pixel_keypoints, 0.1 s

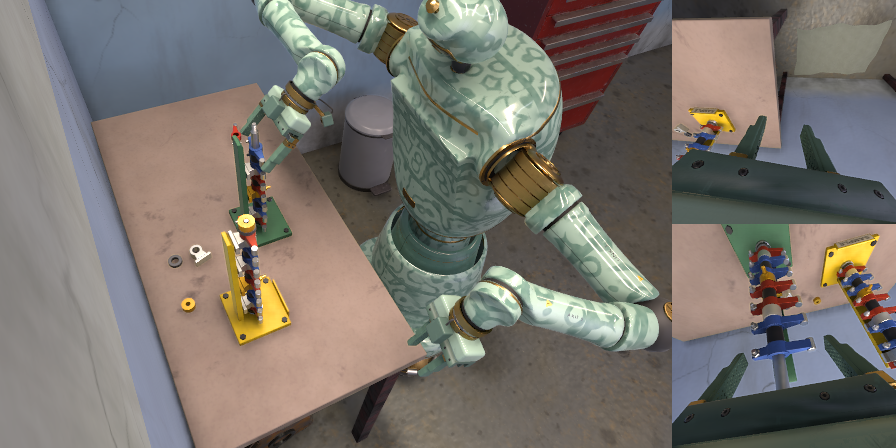R -163 -158 1038, -65 67 36, 46 73 -51, 106. L 152 236 898, -48 61 63, 24 79 -57, 48. Base. Camera 1018, 8 -60 -80

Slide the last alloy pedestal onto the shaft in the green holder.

R467307508420345508444403510 L626647500 B500500500
